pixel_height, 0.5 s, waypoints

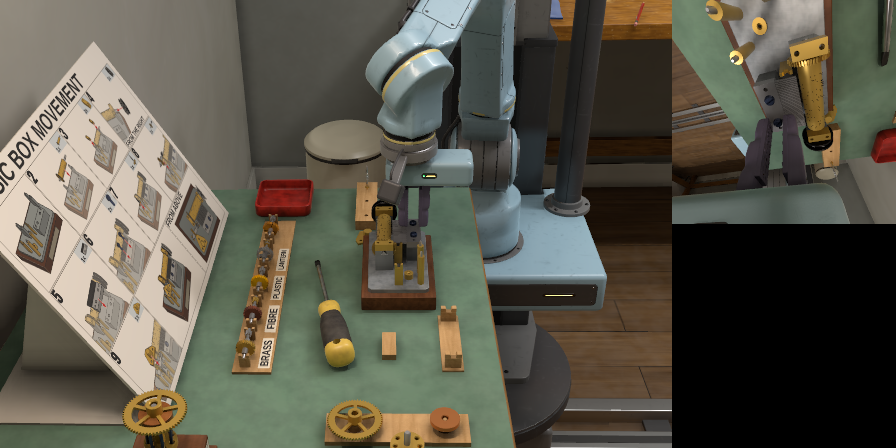R 72 573 948, 0 100 0, -100 0 8, 13. Base. Camera 641, -2 52 85, 100 4 0

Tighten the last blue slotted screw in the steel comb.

R409217068500385500500 B500500500
